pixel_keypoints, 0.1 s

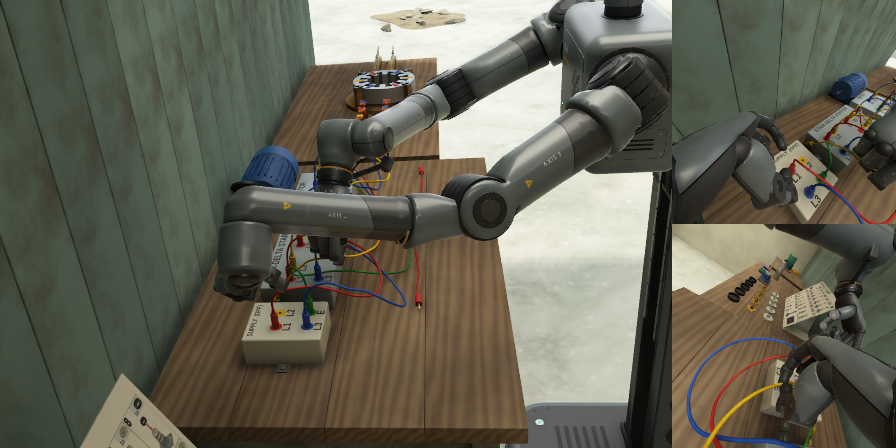R 4 68 1322, 9 91 41, -36 42 -83, 0, tips 17 39 107, 24 49 108, 6 45 63, -14 43 56. L -113 99 1210, 48 41 78, 84 4 -54, 14, tips 18 -25 107, 26 -67 109, 6 -44 75, -13 -40 66. Base. Camera 814, -10 -88 -47

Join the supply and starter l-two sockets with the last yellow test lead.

R491438498499532490494538490t501508496i499493495m500500500r500500500 L387549500439590499421588501t499501500i500500500m500500500r500500500 B500500500
